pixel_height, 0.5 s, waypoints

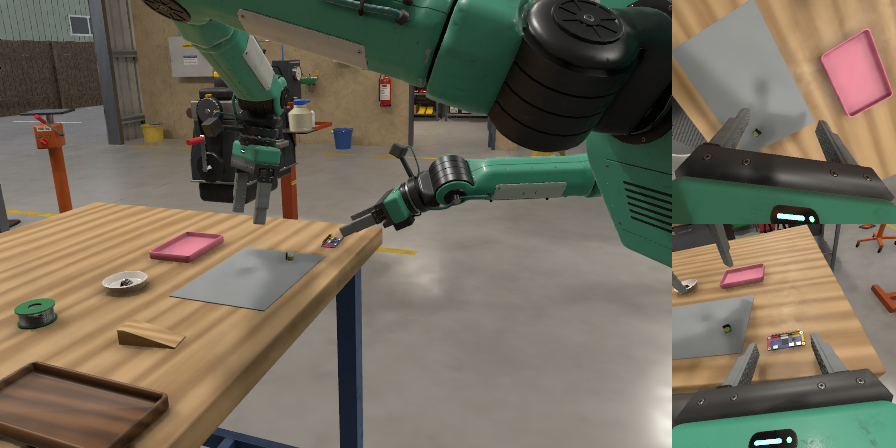R 25 311 1016, -85 45 27, 30 0 95, 71. L -164 261 944, -17 98 -12, -51 1 86, 90. Camera 354, -1 29 96, 100 2 0

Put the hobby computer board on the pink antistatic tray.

R397212069500500500500 L307207079496568518500
